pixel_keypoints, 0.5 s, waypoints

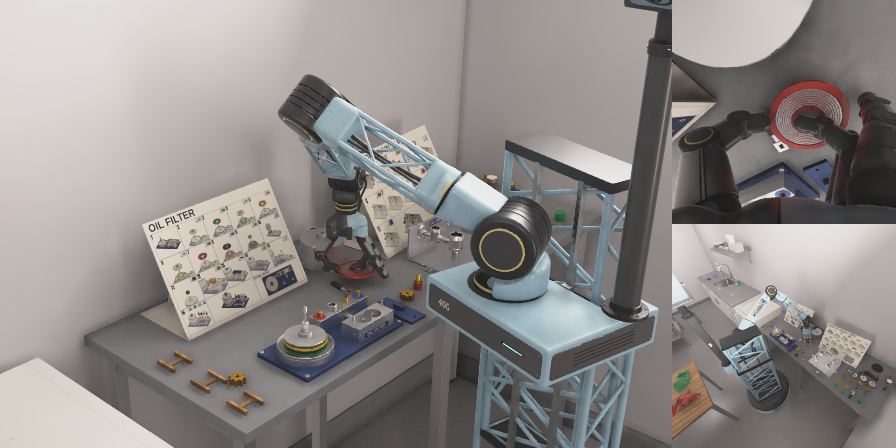R 25 125 2577, -1 91 41, 99 -5 13, 27, tips 0 -28 158, 30 102 173, 0 22 160, -30 103 174. Base. Camera 1209, 1 -91 -41

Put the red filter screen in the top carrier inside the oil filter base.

R470511455464575456476572456t500508497i500492503m500488495r500505497 B501500500
